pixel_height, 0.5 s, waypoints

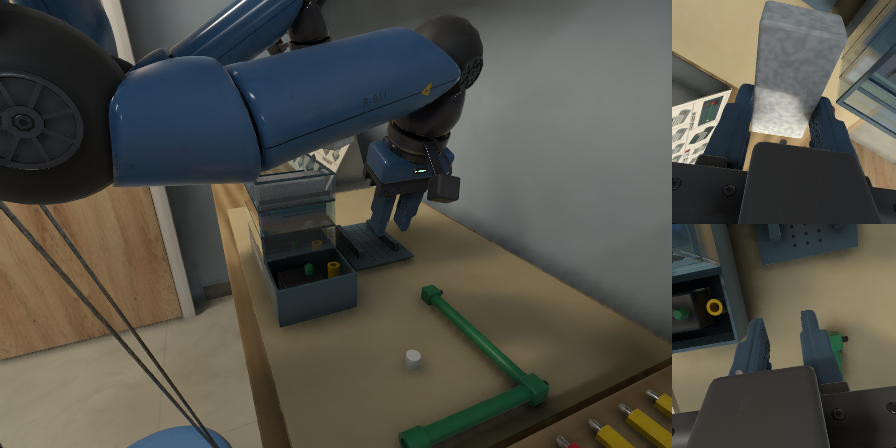R 74 204 445, -13 93 34, 93 0 36, 28. L -32 106 664, 6 96 29, -77 23 -60, 47. Base. Camera 347, -1 42 91, 100 2 0

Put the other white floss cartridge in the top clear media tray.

L309110274514560505490 B500500500
